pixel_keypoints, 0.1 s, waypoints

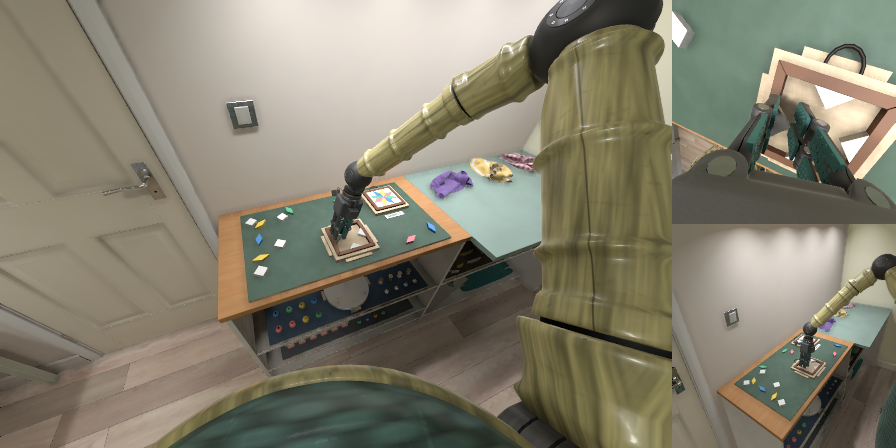R 10 28 822, -26 77 58, 90 -3 44, 23. Base. Camera 642, 0 -73 -68

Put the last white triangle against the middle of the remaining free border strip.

R511471502497511505506511499 B500500500
